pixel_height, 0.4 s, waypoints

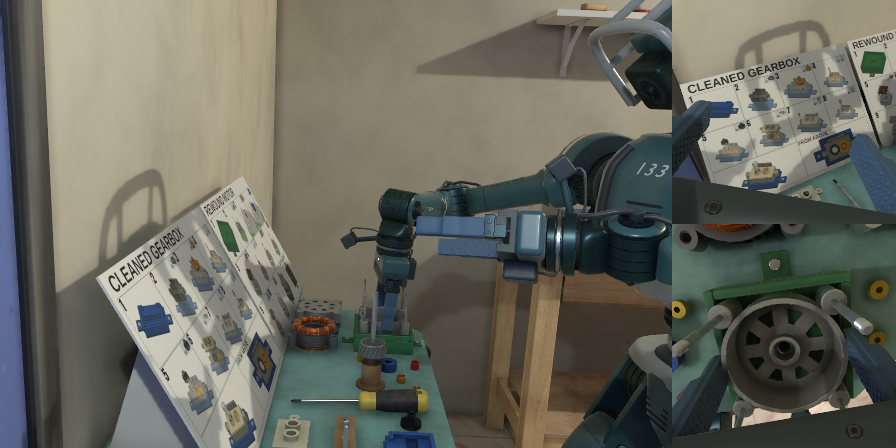R 107 397 1121, -9 100 -1, -7 0 100, 89. L 128 155 716, -93 7 37, 37 38 85, 110. Base. Camera 453, 1 20 98, 100 -4 0

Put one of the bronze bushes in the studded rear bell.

R382314055500500500510 L438236297
